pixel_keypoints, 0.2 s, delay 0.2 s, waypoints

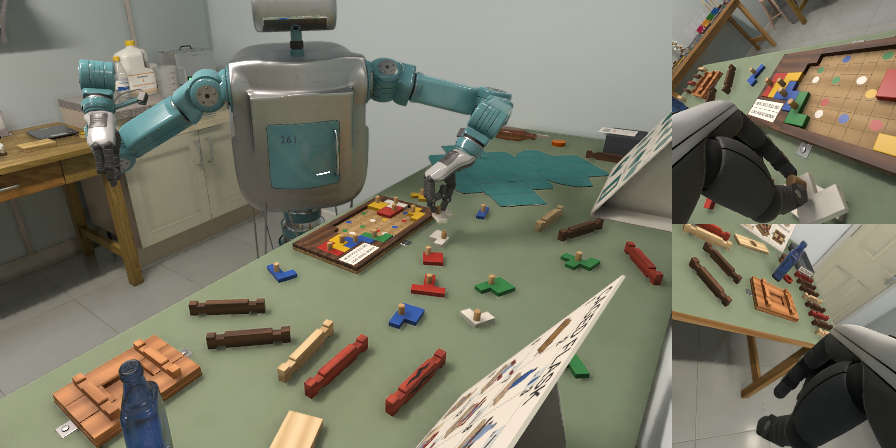R -476 -101 1009, 3 90 43, 20 42 -89, 12, tips 15 28 125, 15 65 126, 7 43 74. L 241 -41 1105, 3 90 43, 92 -19 34, 1, tips 15 -34 124, 16 -58 125, 7 -44 69. Base. Camera 1310, -3 -90 -43

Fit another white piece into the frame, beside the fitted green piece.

R266346500281424503278434497t500500499i500500500m500500500 L581400505581472502576473508t500496499i501503499m500500500 B500500500
